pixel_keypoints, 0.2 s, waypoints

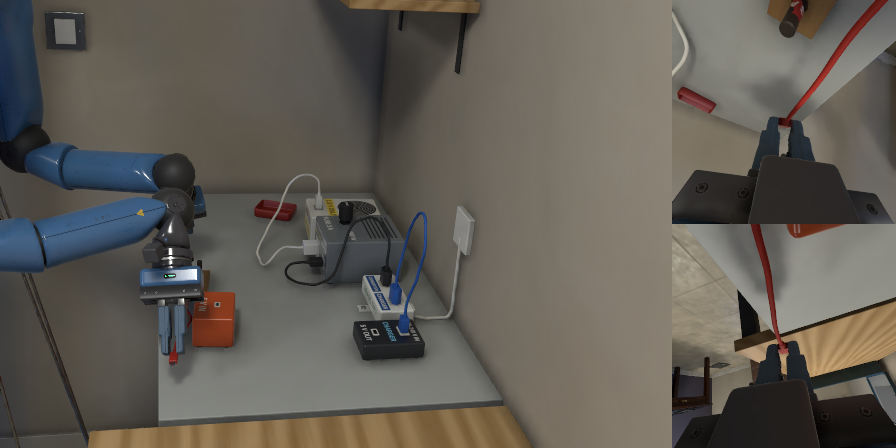R -254 192 1313, 7 96 -28, 100 -6 6, 11. L -312 6 1715, -10 42 90, -95 22 -20, 15. Base. Camera 782, 7 -92 -39

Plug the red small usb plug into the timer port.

R328534469331650487343647481 L362439444370512432377504434 B500500500
